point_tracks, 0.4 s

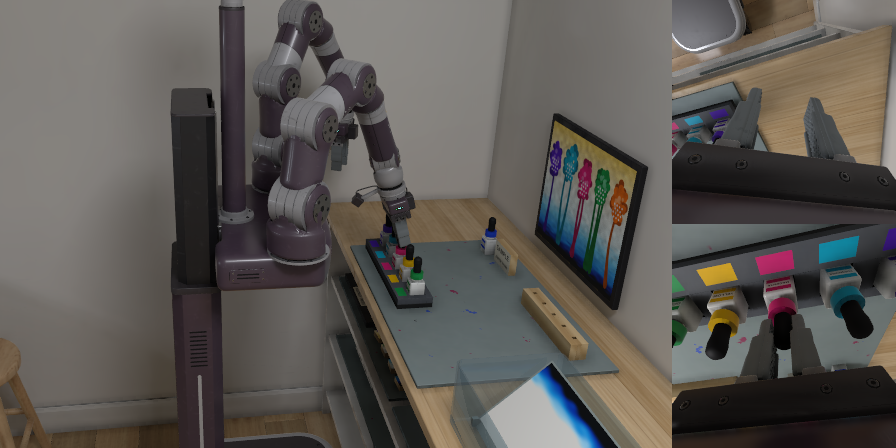R 167 37 1919, 23 87 43, -19 -40 90, 19. L 9 -170 2146, -4 92 40, 28 -37 88, 46. Base. Camera 898, 4 -92 -40
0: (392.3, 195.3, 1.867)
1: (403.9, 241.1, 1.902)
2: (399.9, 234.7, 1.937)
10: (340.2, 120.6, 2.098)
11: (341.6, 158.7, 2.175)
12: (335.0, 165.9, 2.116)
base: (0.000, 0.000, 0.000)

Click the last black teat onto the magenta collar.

0: (392.0, 200.1, 1.872)
1: (402.6, 244.1, 1.915)
2: (400.4, 240.7, 1.933)
